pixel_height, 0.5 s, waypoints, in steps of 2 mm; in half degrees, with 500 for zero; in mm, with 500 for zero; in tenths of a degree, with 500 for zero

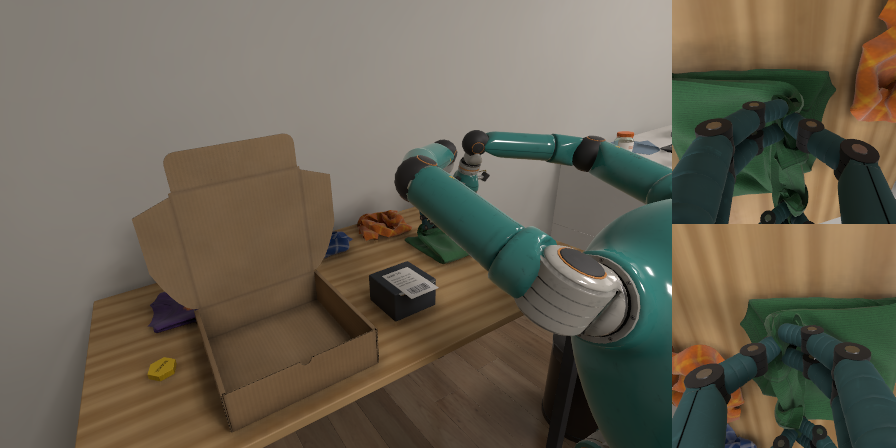R 343 472 1125, -12 97 22, 40 25 -88, 0, tips 0 -11 145, 12 3 146, -12 5 146. L 235 477 1066, -13 97 23, -39 -26 88, 0, tips 0 8 145, 12 -5 146, -12 -6 146. Base. Camera 1362, -3 39 92, 100 9 0

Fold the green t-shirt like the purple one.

R450218429507499503500t500527484i500479488m500480489 L421230427506500502500t500475484i500521488m500520489 B500500500
